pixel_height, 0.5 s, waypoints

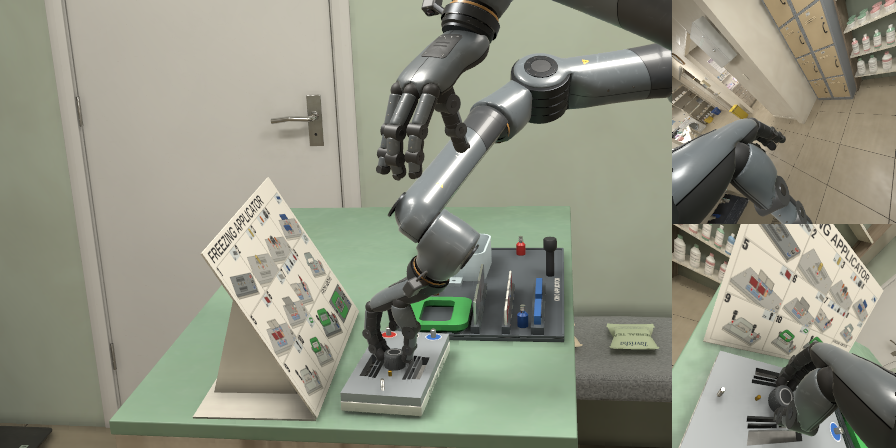R 43 689 1537, 0 100 0, -75 0 66, 25, tips 9 25 123, 25 65 124, 6 69 125, -14 43 56. L 84 286 1179, 0 100 0, 71 0 70, 96, tips 17 13 122, 29 -106 123, 6 -107 125, -18 -107 121. Camera 748, -2 29 96, 100 7 0

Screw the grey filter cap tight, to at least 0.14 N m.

R393351060500501500520t505490500i501514500m500509499r500498506 L428150462500500500500
